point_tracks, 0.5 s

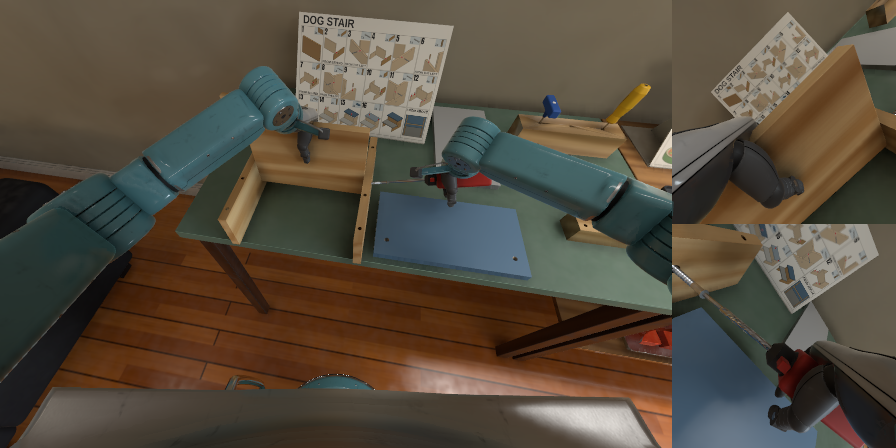R 268 -67 647, 20 69 69, 25 -72 65, 0, tips 10 24 123, 20 40 108, 6 30 86. L -62 -171 632, 2 53 85, -21 83 -51, 11, tips 16 -22 124, 21 -49 125, 5 -49 125. Base. Camera 1366, 0 -56 -83
0: (452.5, 150.3, 0.564)
1: (447.7, 197.4, 0.640)
2: (447.5, 191.9, 0.653)
3: (0.010, 0.024, 0.123)
4: (0.020, 0.040, 0.108)
5: (0.006, 0.030, 0.086)
10: (302.3, 102.7, 0.530)
11: (306.5, 154.2, 0.624)
12: (310.1, 144.9, 0.640)
13: (0.016, -0.022, 0.124)
14: (0.021, -0.049, 0.125)
15: (0.005, -0.049, 0.125)
base: (0.000, 0.000, 0.000)

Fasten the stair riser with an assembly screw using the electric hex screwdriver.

0: (453.5, 152.6, 0.577)
1: (445.9, 201.7, 0.645)
2: (445.6, 196.9, 0.660)
3: (0.011, 0.052, 0.117)
4: (0.020, 0.032, 0.103)
5: (0.007, 0.024, 0.071)
10: (302.4, 101.6, 0.528)
11: (307.0, 151.9, 0.624)
12: (309.4, 146.0, 0.635)
13: (0.015, -0.066, 0.104)
14: (0.017, -0.019, 0.106)
15: (0.006, -0.034, 0.116)
